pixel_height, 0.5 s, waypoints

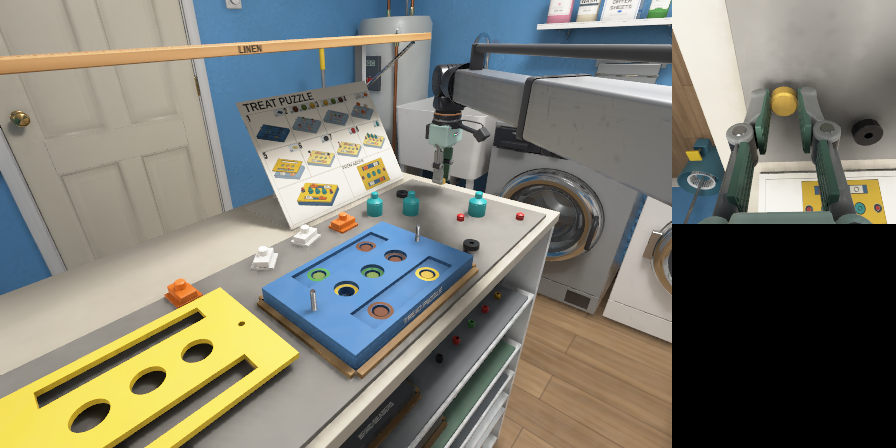R 254 332 881, 0 100 0, -71 0 -70, 21. Camera 387, -2 46 89, 100 4 0

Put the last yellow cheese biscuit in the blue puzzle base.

R428169106500499499499
